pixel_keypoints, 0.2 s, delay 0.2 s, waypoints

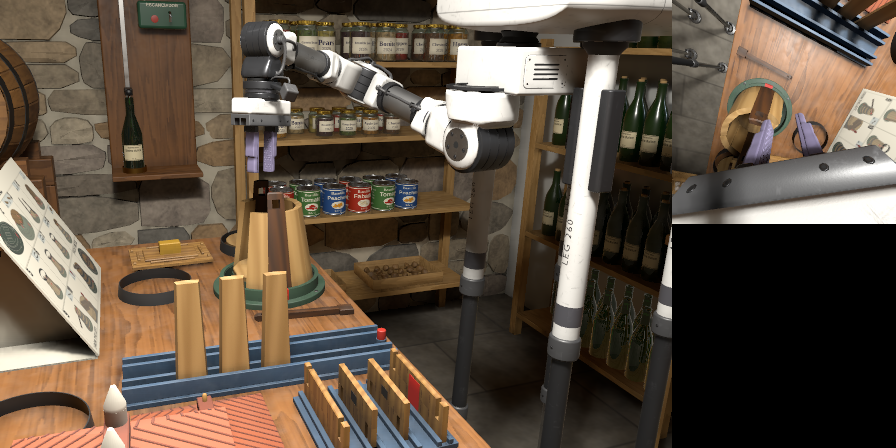R -139 -108 1127, -4 98 17, -59 12 -80, 32. Base. Camera 502, 2 -96 -29

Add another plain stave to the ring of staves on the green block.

R429325404444433397413433424 B500500500
